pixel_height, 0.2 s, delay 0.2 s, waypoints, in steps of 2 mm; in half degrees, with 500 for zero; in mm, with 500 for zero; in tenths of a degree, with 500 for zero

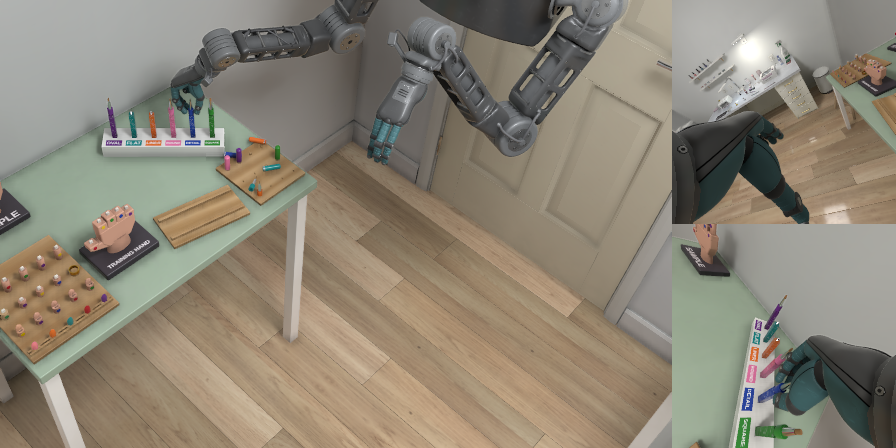R -265 1410 1564, 10 99 -4, -93 10 35, 15, tips 15 32 124, 24 62 125, 6 62 125, -10 40 64. L 190 1164 1233, 0 100 0, 52 0 85, 96, tips 15 12 123, 21 -106 124, 4 -106 125, -13 -107 122. Base. Camera 2301, 5 76 65, 100 -7 0

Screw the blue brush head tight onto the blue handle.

R190107446499403500499t500500500i500500500m500501500r500500502 L386137569500500500500 B500500500
